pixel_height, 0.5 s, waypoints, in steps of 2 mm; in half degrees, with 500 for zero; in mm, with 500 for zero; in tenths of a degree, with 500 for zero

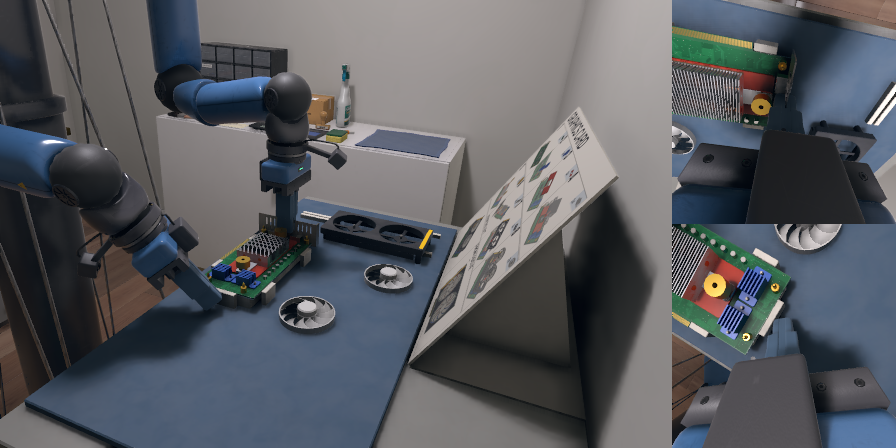R -157 370 558, 55 82 17, 31 -2 -95, 0. L -68 345 765, 1 100 1, 37 -1 93, 0. Base. Camera 1253, 2 41 91, 100 -6 0

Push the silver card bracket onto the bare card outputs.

R208296442503498499500 L285223454498501501510 B500500500
